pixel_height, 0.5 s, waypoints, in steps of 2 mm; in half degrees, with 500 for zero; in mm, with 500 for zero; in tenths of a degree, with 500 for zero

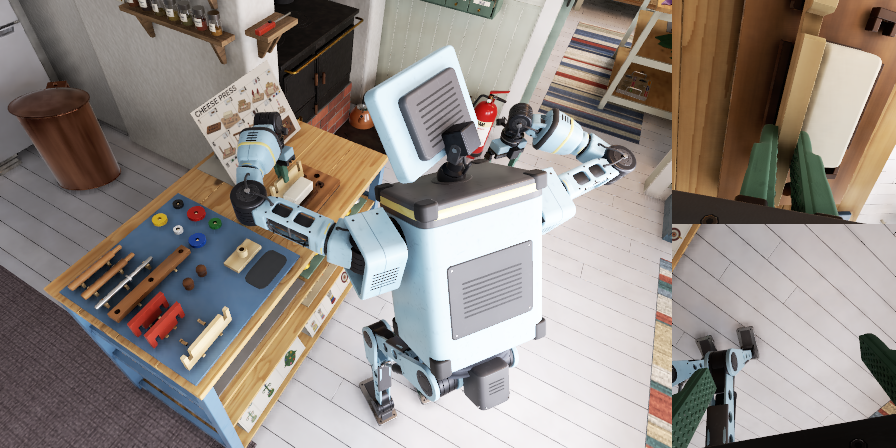R 603 954 1092, 0 100 1, 92 -1 38, 110. L -136 991 1047, 19 97 -14, 84 -23 -49, 11. Base. Camera 1892, 3 76 65, 100 -4 0

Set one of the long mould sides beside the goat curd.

R496167469 L283177448503500499489 B500500500
